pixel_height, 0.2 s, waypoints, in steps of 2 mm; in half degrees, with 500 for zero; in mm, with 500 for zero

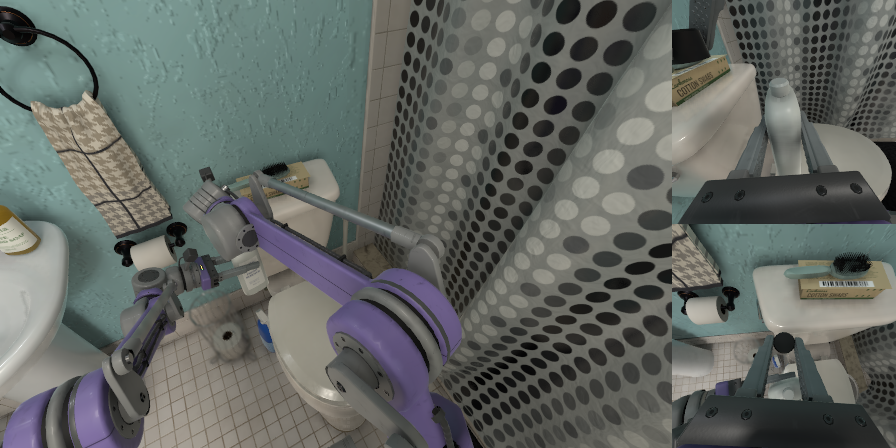R -277 566 554, -20 76 62, 95 0 30, 29. L -231 673 499, 81 26 53, 55 0 -83, 38. Camera 1467, 0 73 68, 100 0 0

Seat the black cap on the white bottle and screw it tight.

R232227449499500500471 L250258397500500500490
